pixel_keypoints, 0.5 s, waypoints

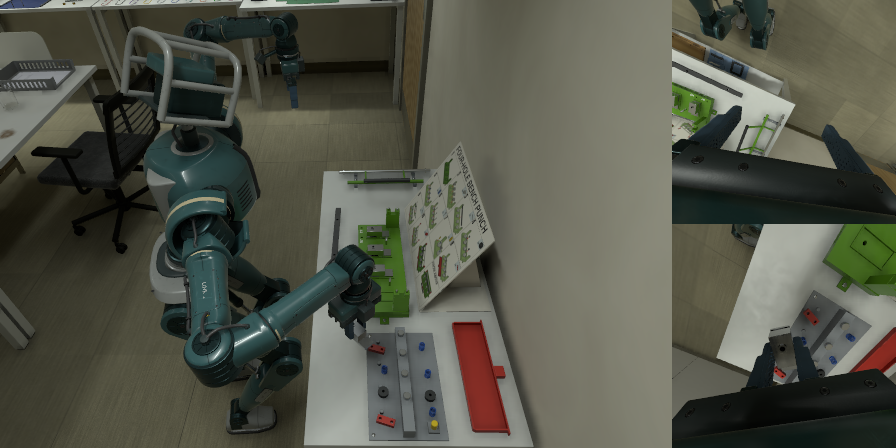R 44 233 1021, 4 75 66, 76 -45 46, 26. L -135 -399 1417, 4 74 67, -19 -66 73, 110. Base. Camera 1007, -4 -74 -67

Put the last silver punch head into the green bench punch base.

R538515569536579563539563566 L451250500 B500500500
